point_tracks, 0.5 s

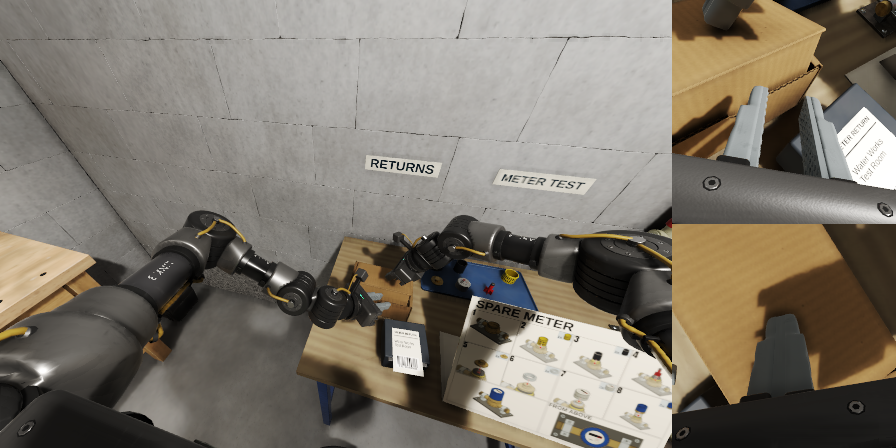R 177 171 734, -38 50 78, 61 -50 62, 0. L 136 227 658, 75 16 64, 49 52 -70, 25. Base. Head 14 39. Camera 733, 0 -78 -63
0: (412.7, 261.7, 0.640)
1: (387.5, 277.1, 0.727)
2: (390.3, 273.1, 0.740)
10: (352.7, 302.9, 0.581)
11: (386.1, 306.1, 0.642)
12: (376.4, 294.5, 0.674)
base: (0.000, 0.000, 0.000)
head: (0.251, 0.682)

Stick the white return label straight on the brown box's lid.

0: (410.9, 267.9, 0.649)
1: (386.3, 282.5, 0.736)
2: (389.1, 278.5, 0.748)
10: (350.3, 335.5, 0.504)
11: (395.1, 327.0, 0.552)
12: (376.8, 318.1, 0.600)
